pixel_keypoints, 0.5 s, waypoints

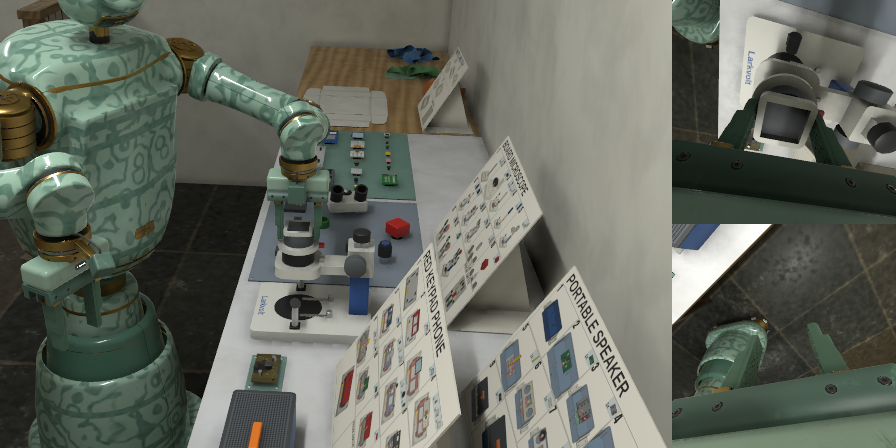R -354 143 1013, -3 90 44, -45 38 -81, 53. L -71 15 1407, -2 90 44, 100 3 -2, 57. Base. Camera 826, 3 -90 -44

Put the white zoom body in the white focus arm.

R231539500262634502221676498 L462427502479515502444513502
